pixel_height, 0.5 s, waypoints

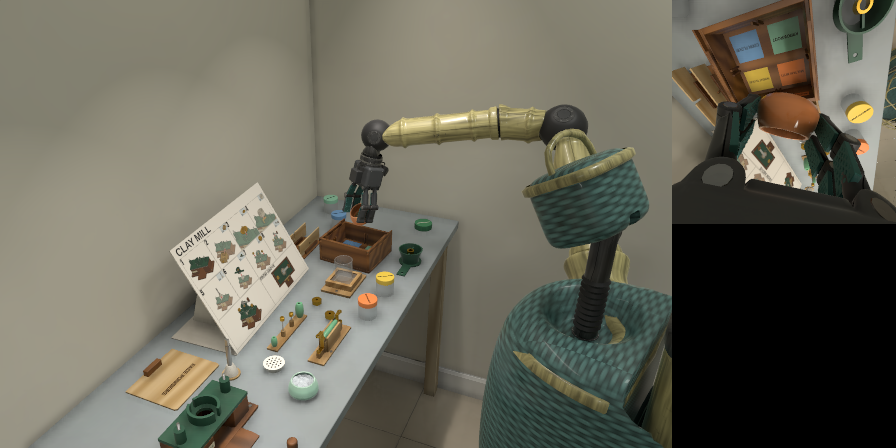R 47 778 1562, -23 97 -11, 49 1 -87, 67. Camera 956, -1 46 89, 100 2 0

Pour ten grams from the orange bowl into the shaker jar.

R353237140513470481483
